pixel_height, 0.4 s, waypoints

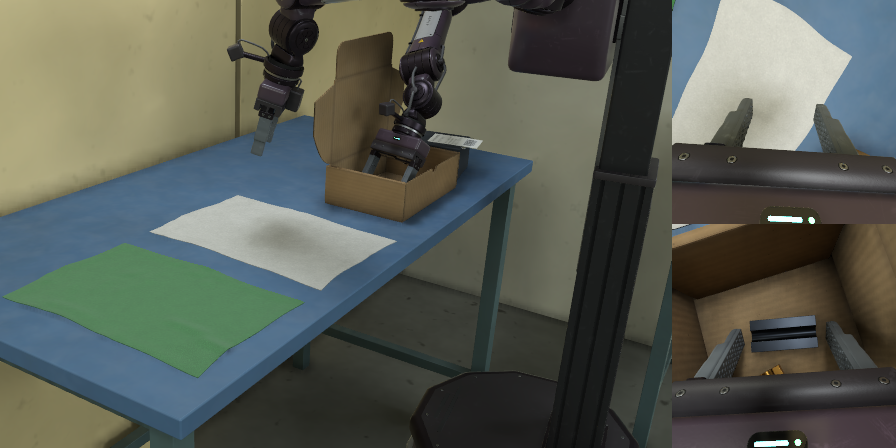R 121 536 1559, -38 83 -41, -73 1 68, 86. L -111 399 1393, -24 97 10, 14 -7 99, 64. Base. Camera 560, 2 37 93, 100 -5 0

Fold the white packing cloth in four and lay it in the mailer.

R381173059504496497500 L262140162 B500500500
